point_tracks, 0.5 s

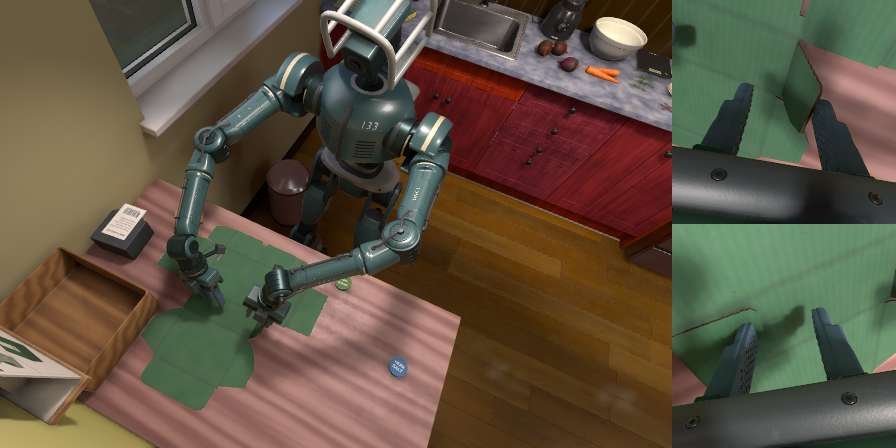R -356 220 1019, 17 77 61, 88 16 -44, 45. L -212 259 961, -39 57 73, 87 49 8, 49. Base. Camera 1047, 9 -52 -85
0: (196.2, 269.9, 0.945)
1: (205.2, 295.5, 1.033)
2: (221.5, 301.0, 1.005)
10: (268.7, 299.3, 0.873)
11: (268.9, 322.9, 0.963)
12: (246.8, 311.1, 0.958)
base: (0.000, 0.000, 0.000)

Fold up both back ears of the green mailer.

0: (196.9, 271.5, 0.954)
1: (205.8, 296.6, 1.042)
2: (222.2, 302.2, 1.013)
10: (257.8, 297.5, 0.893)
11: (255.4, 318.2, 0.985)
12: (236.7, 307.8, 0.977)
